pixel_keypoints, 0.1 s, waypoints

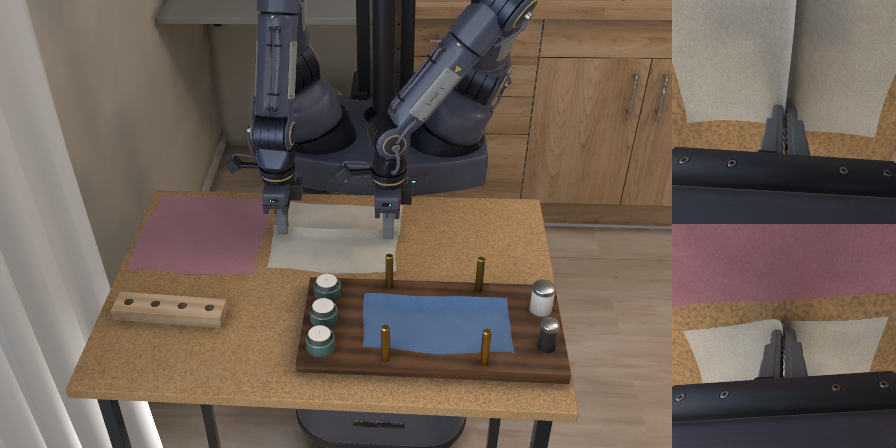R -107 6 1649, 4 79 62, 10 -62 78, 2. L 104 15 1627, 3 79 61, 10 -61 79, 2. Base. Camera 1026, -3 -79 -61

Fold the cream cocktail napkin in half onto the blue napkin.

R441426497445503499446495496 L551431499551501497551510500 B500500500
